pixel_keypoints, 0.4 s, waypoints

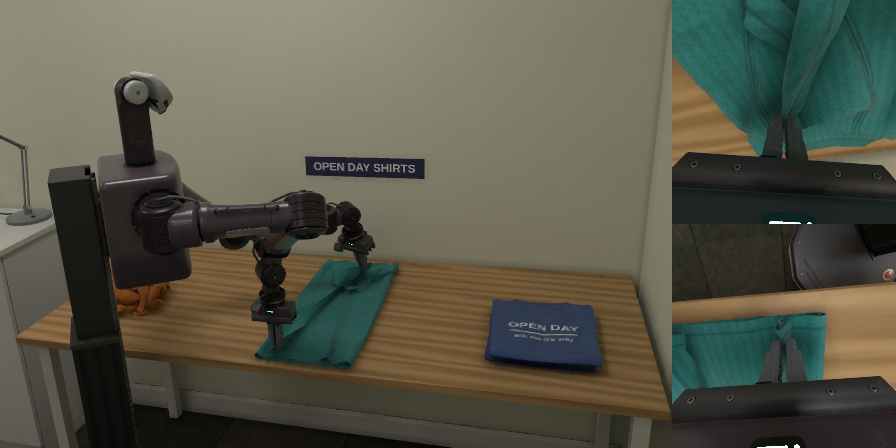R -159 319 1824, 5 94 34, -96 -5 27, 5. L 89 135 2231, 26 79 55, -77 -18 61, 3. Base. Camera 938, -5 -94 -33

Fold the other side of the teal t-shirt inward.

R438620501448681500436679501 L519529503527570501531572504 B500500500
